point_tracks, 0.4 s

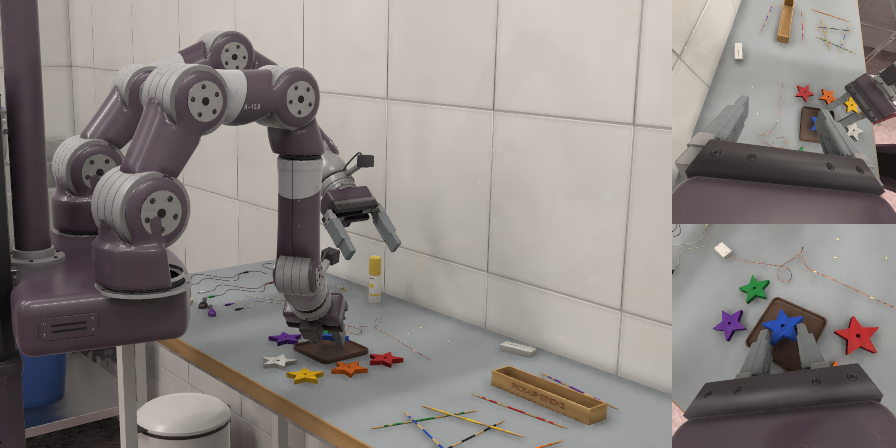R -15 193 1670, 19 52 83, 96 6 -26, 37. L 64 41 1756, 43 78 -45, -81 12 -58, 94. Base. Camera 569, 0 -98 -21
0: (311.4, 303.1, 1.570)
1: (310.6, 333.0, 1.677)
2: (342.2, 336.0, 1.662)
10: (341.4, 195.0, 1.810)
11: (345.2, 249.7, 1.723)
12: (394.5, 241.6, 1.789)
base: (0.000, 0.000, 0.000)

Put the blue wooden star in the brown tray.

0: (309.2, 309.7, 1.573)
1: (310.3, 339.2, 1.679)
2: (338.9, 341.8, 1.666)
10: (341.6, 195.0, 1.810)
11: (345.4, 249.8, 1.723)
12: (394.6, 241.7, 1.789)
